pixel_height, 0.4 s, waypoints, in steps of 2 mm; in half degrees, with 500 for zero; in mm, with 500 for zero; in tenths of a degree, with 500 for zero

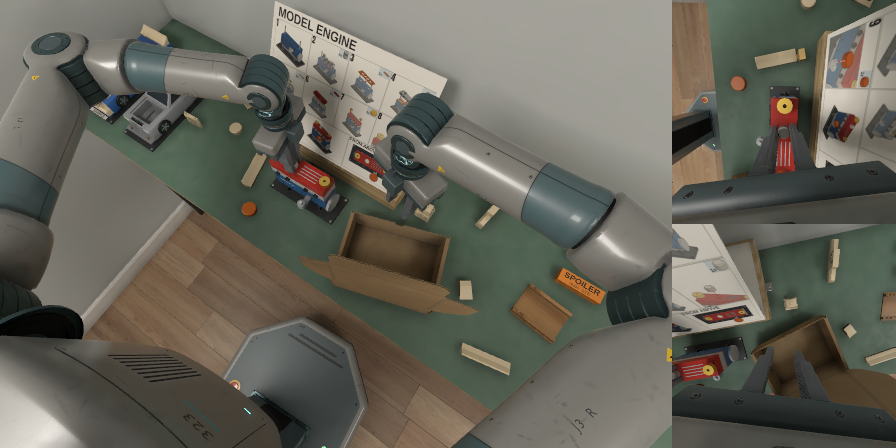R 86 658 283, 0 100 0, 59 0 -80, 38. L -150 712 421, 0 100 0, 42 0 91, 21. Base. Camera 1698, -6 94 35, 100 7 0

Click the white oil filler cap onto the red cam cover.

R399203521500500500500 L292161494500500500479
